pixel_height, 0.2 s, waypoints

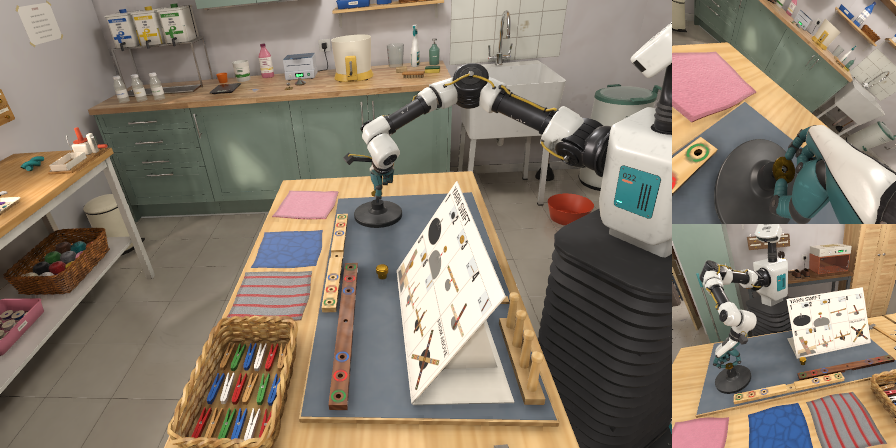R 67 680 1293, -4 100 0, 1 0 100, 17, tips 16 25 107, 17 68 107, 6 45 63, -11 43 56, -22 42 51. Base. Camera 770, -5 51 86, 100 10 0

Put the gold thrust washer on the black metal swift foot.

R376195086500500500485t501516493i503485493m500500500r500500500l501499501 B500500500
